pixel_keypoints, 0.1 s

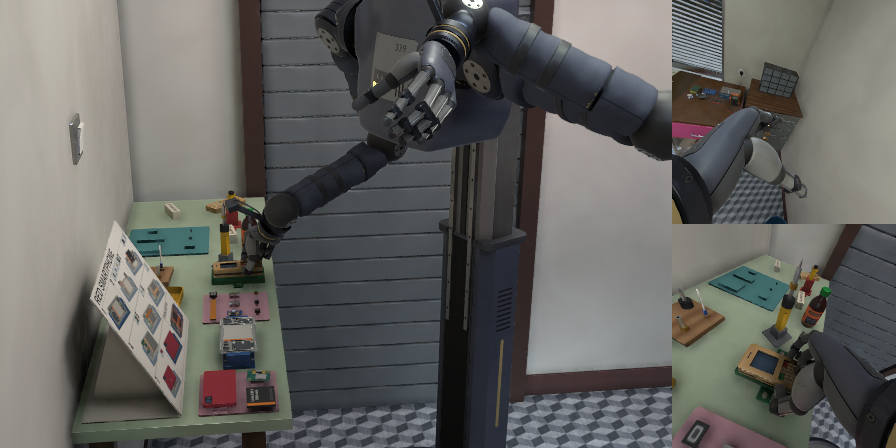R -211 103 2136, -35 89 30, -14 -36 92, 27, tips 16 18 107, 16 76 108, 6 44 66, -10 41 60, -21 40 54. L 51 -142 1194, -78 62 -6, -32 -31 90, 96, tips 15 12 123, 21 -106 124, 4 -106 125, -13 -107 122, -28 -104 102. Base. Camera 872, 0 -94 -35

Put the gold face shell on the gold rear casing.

R424497500407571503406563497t500503500i500497499m500500500r500500500l500500500 L611246500
